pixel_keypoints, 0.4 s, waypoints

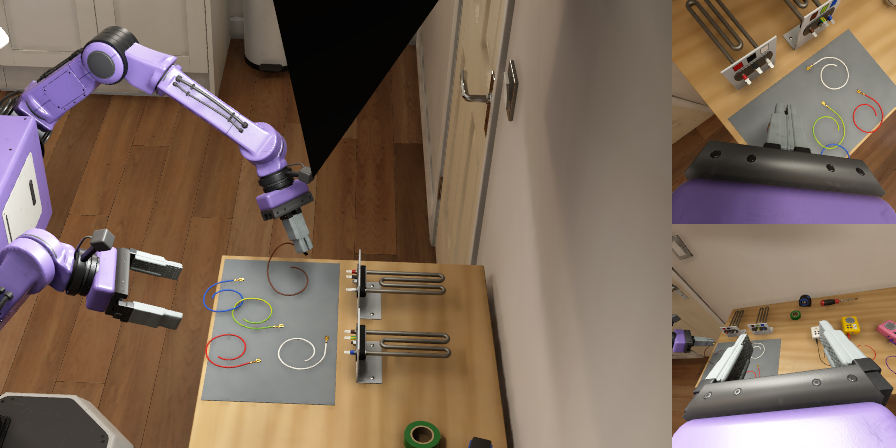R -246 106 1551, 90 25 36, 11 65 -75, 94. L -64 42 2021, 37 92 14, -76 39 -52, 3. Camera 2205, 3 -78 -62

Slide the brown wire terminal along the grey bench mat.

R258576500 L415424499443503507448497507
